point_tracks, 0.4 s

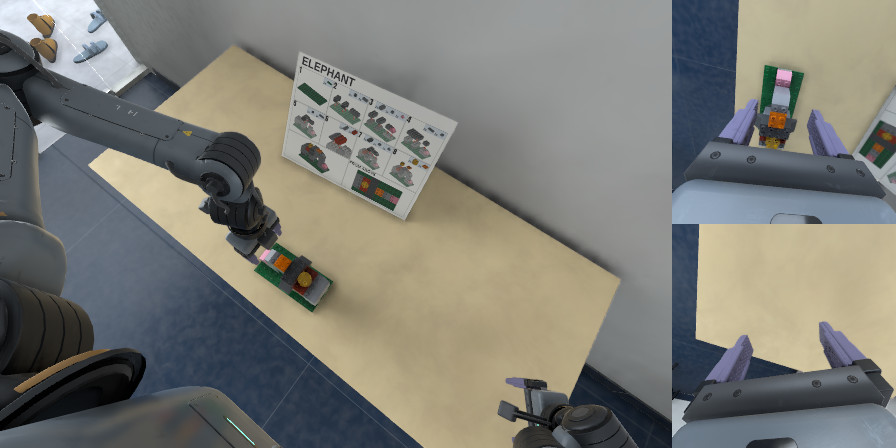R 365 374 634, 0 36 93, 7 -93 36, 94. L -160 45 704, 0 36 93, 56 -78 30, 71. Base. Camera 837, 0 -36 -93
0: (557.0, 424.0, 0.522)
1: (521.6, 443.7, 0.614)
2: (513.9, 378.5, 0.655)
10: (249.4, 223.8, 0.592)
11: (275.5, 227.2, 0.718)
12: (250.0, 259.6, 0.691)
base: (0.000, 0.000, 0.000)

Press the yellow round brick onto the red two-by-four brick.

done
